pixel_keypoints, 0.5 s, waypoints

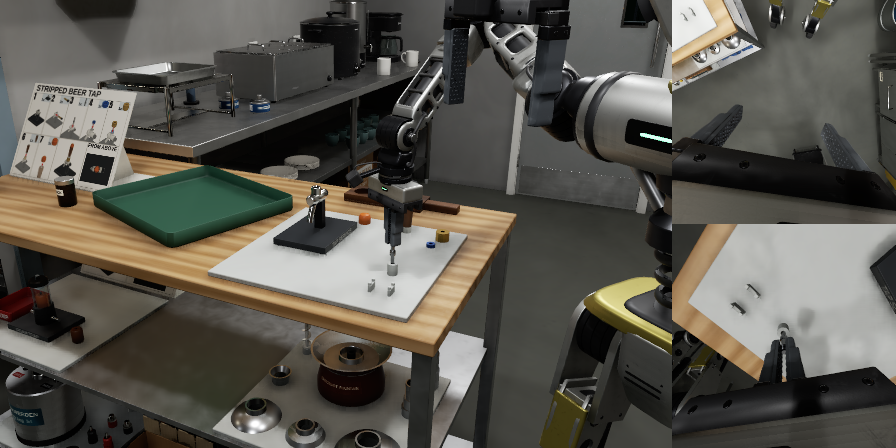R 112 28 1190, 0 93 37, -54 -31 78, 7. L 151 -118 581, 0 93 37, 47 33 -82, 110. Base. Camera 1406, 0 -93 -37

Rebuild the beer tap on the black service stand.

R527373537530459541520458530 L668126500 B500500500
